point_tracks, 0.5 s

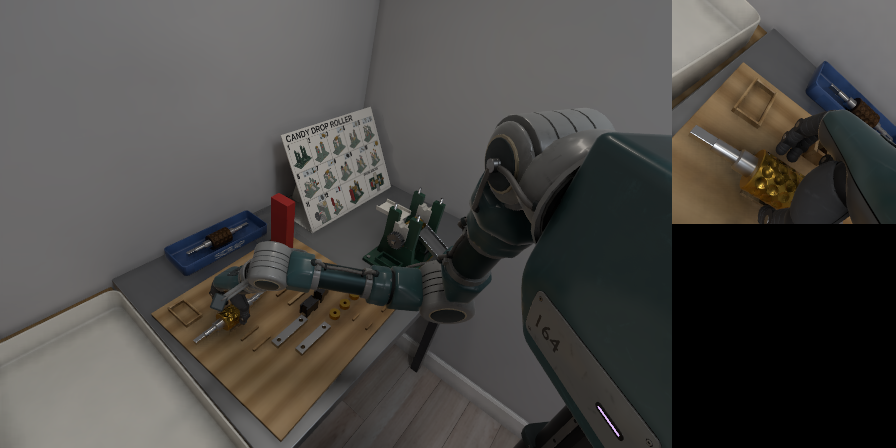R -228 190 803, -11 79 60, -78 -44 44, 53, tips 15 13 124, 23 81 125, 7 81 126, -10 40 66, -22 39 60. Base. Camera 703, 11 -79 -60
0: (227.4, 270.5, 0.731)
1: (242.4, 318.8, 0.787)
2: (220.5, 300.7, 0.819)
3: (0.015, 0.013, 0.124)
4: (0.023, 0.081, 0.125)
5: (0.007, 0.081, 0.126)
6: (-0.010, 0.040, 0.066)
7: (-0.022, 0.039, 0.060)
base: (0.000, 0.000, 0.000)

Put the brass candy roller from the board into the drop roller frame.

0: (227.9, 273.8, 0.737)
1: (240.1, 319.3, 0.796)
2: (223.3, 305.4, 0.821)
3: (0.015, 0.019, 0.124)
4: (0.024, 0.071, 0.125)
5: (0.007, 0.070, 0.126)
6: (-0.010, 0.040, 0.065)
7: (-0.021, 0.039, 0.059)
